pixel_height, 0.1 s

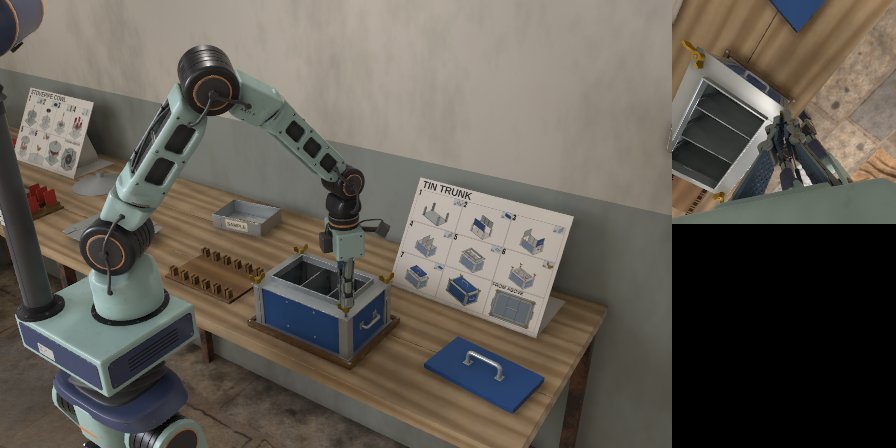R 2 799 1214, 1 100 0, 28 0 -96, 3. Base. Camera 972, -1 45 89, 100 3 0

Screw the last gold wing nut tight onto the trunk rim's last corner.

R345299168500500500497 B500500500
